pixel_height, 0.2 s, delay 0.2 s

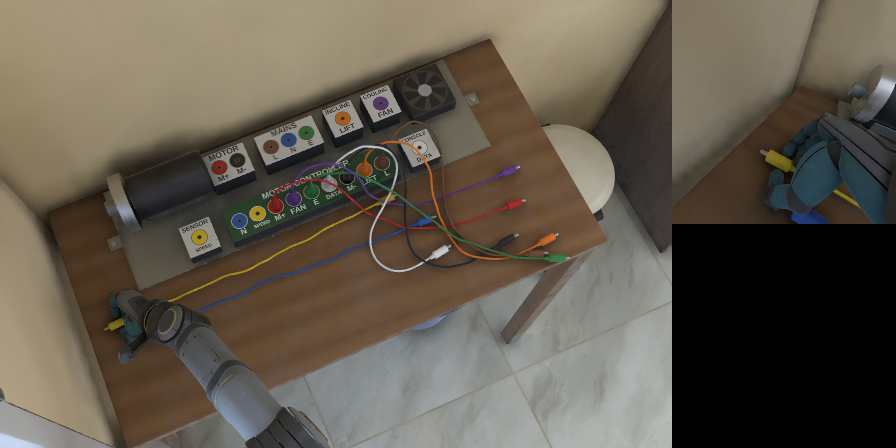R -383 1426 352, -44 87 -23, -45 0 89, 11, tips 15 23 90, 14 56 91, 6 37 62. Base. Camera 1424, -1 94 35, 100 1 0

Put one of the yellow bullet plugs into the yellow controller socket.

R118324000500500500493t500505500i500495500m500500499 B500500500
